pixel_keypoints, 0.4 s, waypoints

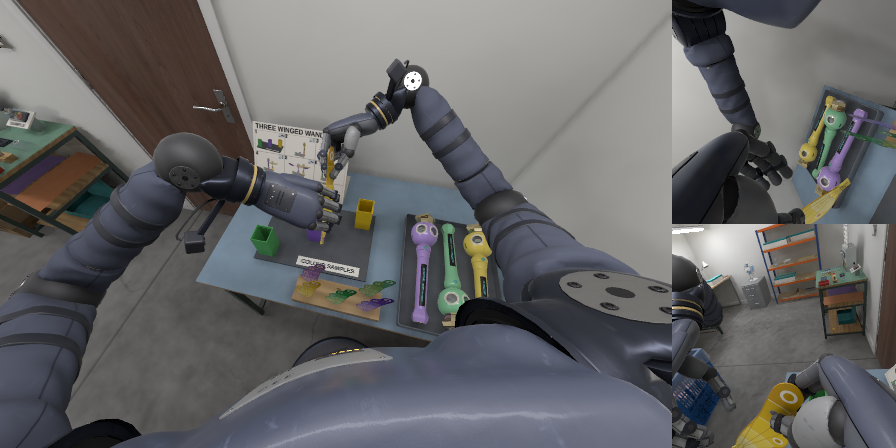R -9 -108 472, -26 96 14, -94 -28 21, 0, tips 15 43 124, 23 53 125, 7 52 126, -10 42 56, -22 42 51. L -36 -13 436, 32 6 95, -88 -35 32, 33, tips 15 -23 125, 21 -71 125, 4 -71 125, -12 -71 122, -28 -74 109. Base. Head -16 57. Camera 811, 0 -54 -84

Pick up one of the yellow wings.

R510335500499424500490420500t504535481i497484492m497481488r500500500l501500500 L451478522469480518494496515t500500500i500500500m500500500r500500500l500500500 B500500500
